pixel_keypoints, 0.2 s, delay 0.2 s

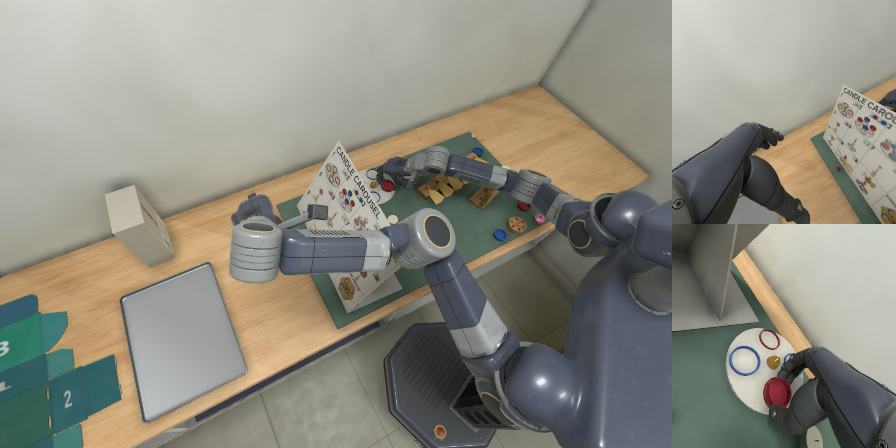R 189 -143 1194, -5 46 89, -81 -53 24, 37, tips 15 21 124, 24 73 125, 7 73 125, -10 42 56, -22 41 51. L -124 8 681, 10 34 93, 45 82 -35, 96, tips 15 12 123, 21 -106 124, 4 -106 125, -13 -107 122, -28 -104 102. Base. Camera 981, 4 -51 -86

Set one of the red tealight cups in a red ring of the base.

R559406495560444494545430497t500494500i500506500m500507500r500500501l501499501 L420470500 B500500500
